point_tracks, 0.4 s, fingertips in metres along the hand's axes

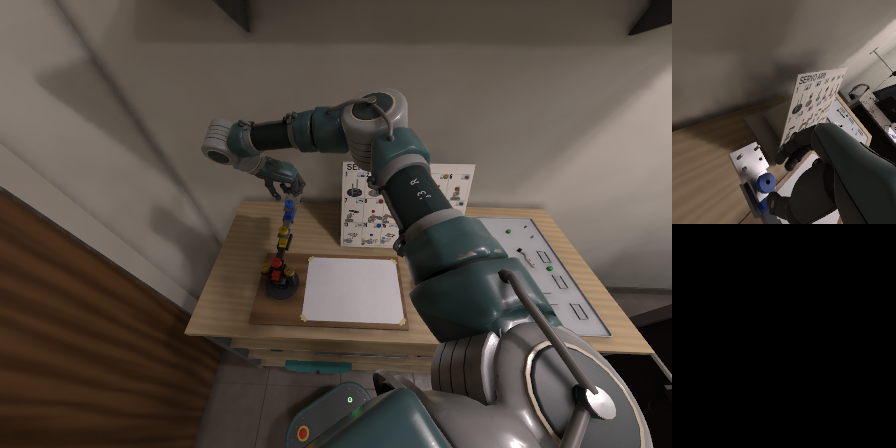R -145 -89 654, 0 64 77, 92 -31 25, 33, tips 14 23 124, 24 71 125, 6 71 125, -9 40 66, -21 39 60. Base. Head -29 50. Camera 689, 0 -64 -77
0: (277.0, 157.1, 0.562)
1: (276.4, 195.2, 0.648)
2: (294.0, 190.2, 0.661)
3 thumb: (0.014, 0.023, 0.124)
4 index: (0.024, 0.071, 0.125)
5 middle: (0.006, 0.071, 0.125)
6 ring: (-0.009, 0.040, 0.066)
7 little: (-0.021, 0.039, 0.060)
base: (0.000, 0.000, 0.000)
head: (-0.507, 0.871)

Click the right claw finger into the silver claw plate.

0: (276.1, 157.2, 0.562)
1: (275.7, 195.2, 0.648)
2: (293.2, 190.3, 0.661)
3 thumb: (0.014, 0.022, 0.124)
4 index: (0.024, 0.070, 0.125)
6 ring: (-0.009, 0.041, 0.065)
base: (-0.006, -0.011, 0.000)
head: (-0.506, 0.872)
